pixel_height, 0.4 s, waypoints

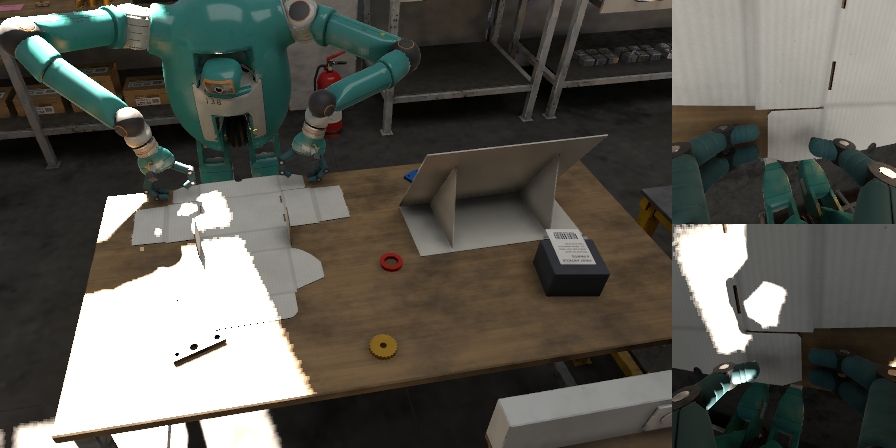R -432 884 1143, 30 95 6, -93 31 -18, 47, tips 0 -32 130, 12 31 131, -12 31 131. L -109 885 1206, -30 95 -6, -93 -31 -18, 47, tips 0 33 129, 12 -31 131, -12 -31 131. Base. Camera 902, 0 66 75, 100 0 0

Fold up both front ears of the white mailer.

R184194006500501500501i500501500m500500500 L291182005500499500501t500500501i500500500m500501500 B501500500
